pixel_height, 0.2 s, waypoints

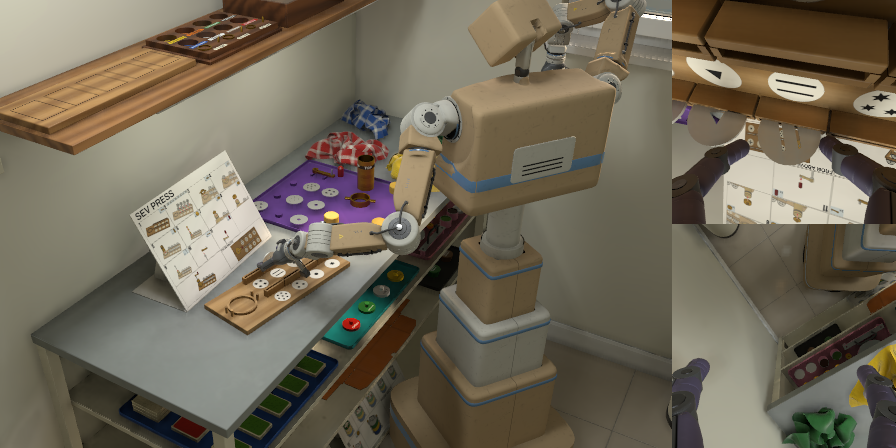R 701 1007 2355, 0 100 0, -92 0 -39, 126, tips 0 -74 146, 0 74 147. L -191 1223 1782, -49 58 65, -64 26 -72, 61, tips 0 39 146, 0 -38 147. Base. Camera 1285, 0 53 85, 100 0 0

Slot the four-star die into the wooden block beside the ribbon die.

R548103277500500500500 L269252074500500500503t500501500i500499500 B500500500
